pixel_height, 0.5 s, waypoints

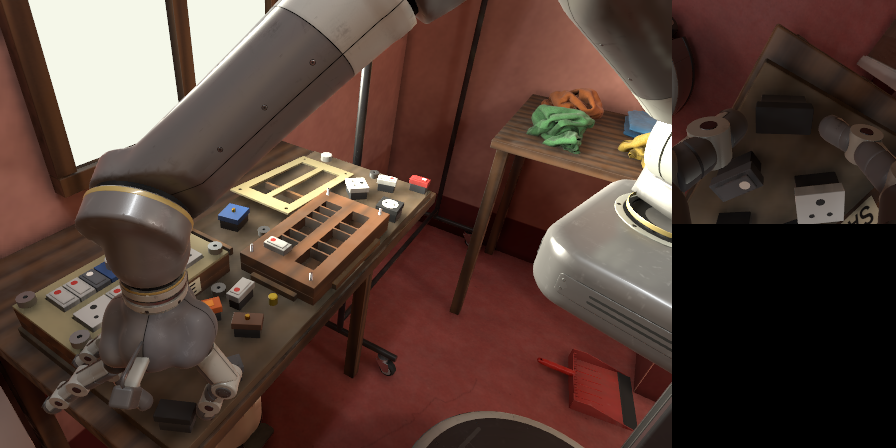R -163 495 329, -4 100 0, -100 -4 7, 54, tips 0 -40 176, 30 124 157, 0 37 178, -30 124 157. Camera 566, 4 57 82, 100 -7 0

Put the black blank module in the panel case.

R174405058500500500499t500503500i500500500m500498500r500500500
